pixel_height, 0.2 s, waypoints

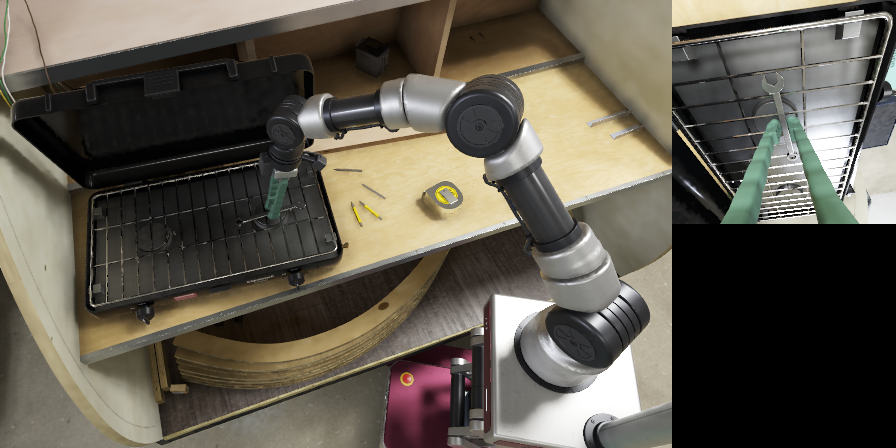R -147 875 579, -24 97 -8, 32 0 -95, 9. Camera 951, 0 85 52, 100 1 0

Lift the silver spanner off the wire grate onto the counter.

R275204084500500500491
